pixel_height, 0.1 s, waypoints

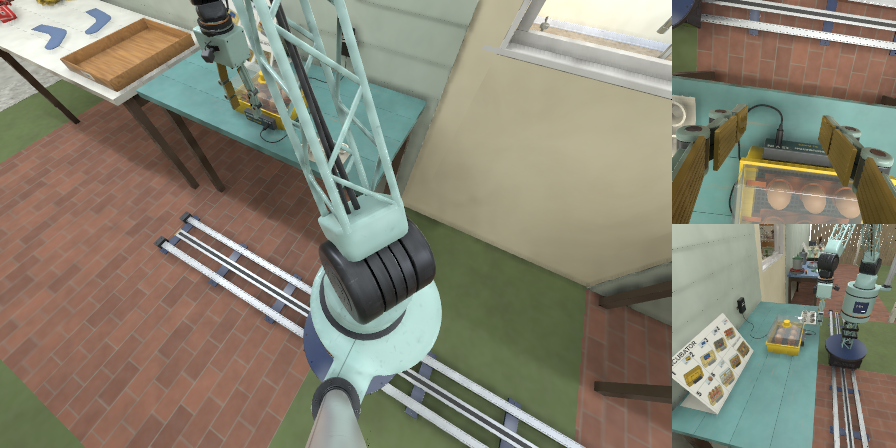R -326 572 808, 0 100 0, -87 0 50, 90. Base. Camera 736, 0 87 49, 100 0 0

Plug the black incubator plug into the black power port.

done
